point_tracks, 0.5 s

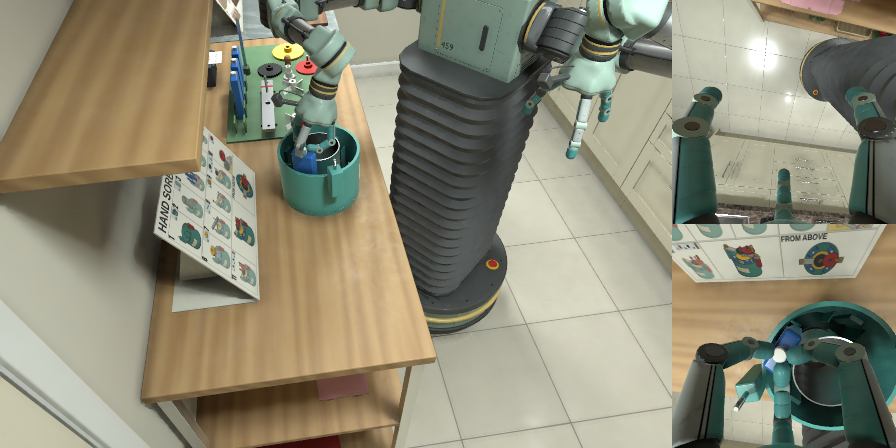R -71 -168 1119, -27 75 61, 35 -51 79, 11, tips 0 -19 137, 12 5 130, -8 2 127. L 448 -192 929, 3 66 75, -74 -49 46, 142, tips 0 82 147, 71 -41 147, -71 -41 147. Base. Camera 1780, -3 -66 -75
0: (317.3, 104.6, 1.046)
1: (301.6, 153.4, 1.107)
2: (306.9, 148.2, 1.131)
3: (0.000, -0.019, 0.137)
4: (0.012, 0.005, 0.130)
5: (-0.008, 0.002, 0.127)
10: (589.4, 67.6, 0.839)
11: (527.7, 107.7, 0.966)
12: (608.5, 140.9, 0.892)
13: (0.000, 0.082, 0.147)
14: (0.071, -0.041, 0.147)
15: (-0.071, -0.041, 0.147)
base: (0.000, 0.000, 0.000)

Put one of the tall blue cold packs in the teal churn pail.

0: (317.9, 109.9, 1.057)
1: (303.3, 157.0, 1.122)
2: (306.7, 153.6, 1.138)
3: (0.000, 0.003, 0.118)
4: (-0.011, -0.010, 0.098)
5: (0.006, -0.006, 0.118)
